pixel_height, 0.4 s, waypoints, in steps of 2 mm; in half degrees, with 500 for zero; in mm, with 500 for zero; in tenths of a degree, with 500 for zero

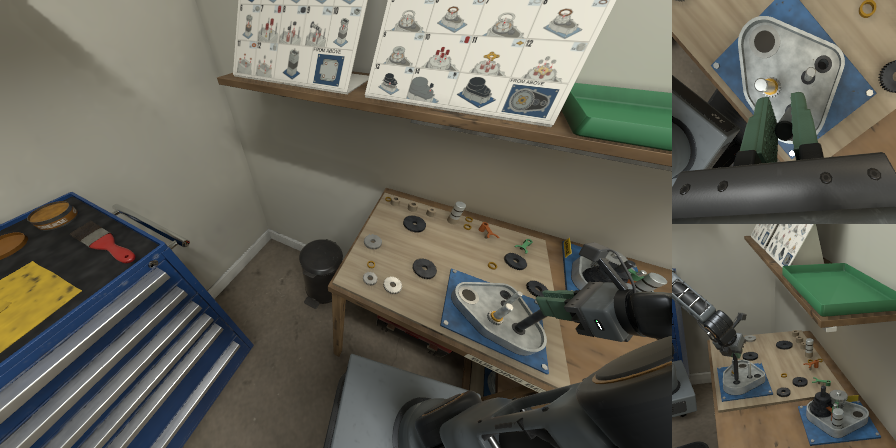R 436 439 199, -29 82 50, 86 0 51, 16. Base. Camera 1408, 0 72 69, 100 0 0

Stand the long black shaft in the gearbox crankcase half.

R549304483500500500484 B500500500
